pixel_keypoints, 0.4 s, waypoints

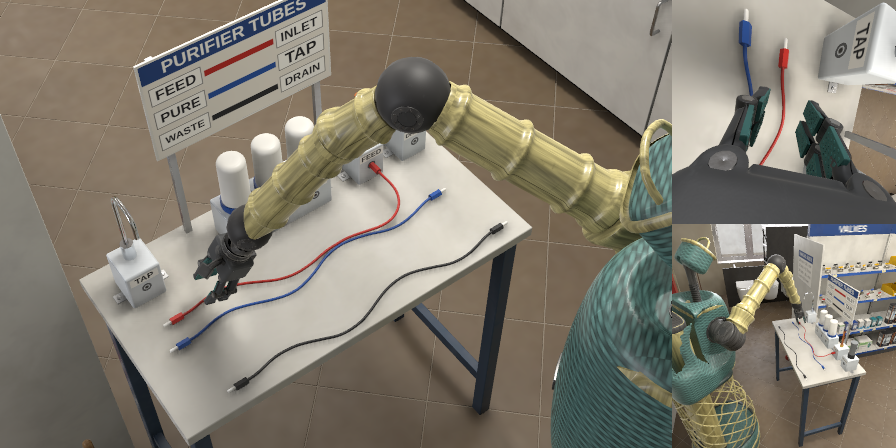R -252 122 2033, -40 50 77, -42 -84 34, 46. Camera 1707, -3 -64 -77

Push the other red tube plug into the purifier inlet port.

R377560497368624497351584496
